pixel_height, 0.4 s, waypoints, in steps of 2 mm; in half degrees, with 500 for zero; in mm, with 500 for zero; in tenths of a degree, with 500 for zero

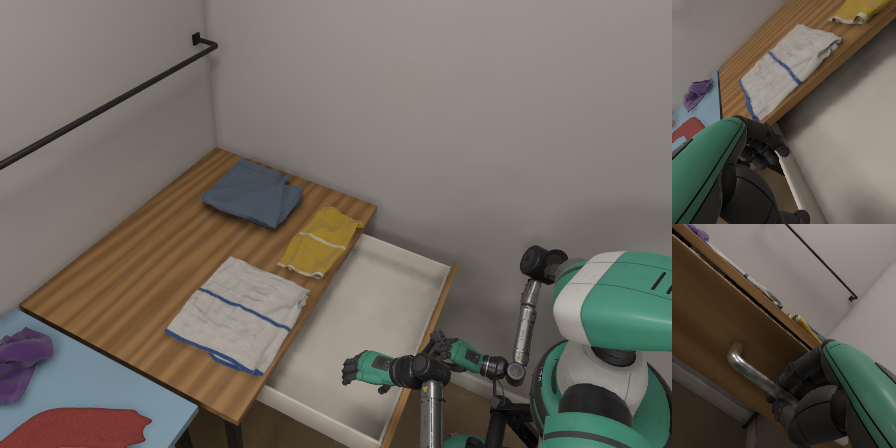R 394 1206 753, -57 76 31, -70 -65 30, 0, tips 16 45 121, 25 52 125, 4 47 123, -12 52 120, -28 59 109. L 165 1014 575, -8 100 5, 85 9 -52, 58, tips 15 -10 124, 21 -83 125, 4 -83 125, -12 -84 122, -28 -86 109. Base. Camera 1952, 6 67 74, 100 -9 0

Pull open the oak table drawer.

R436361378499501501500t499495500i494506501m500504501r500504500l500504500 L367380470500500500501t500500500m500500500r500500500l500500500 B500500500
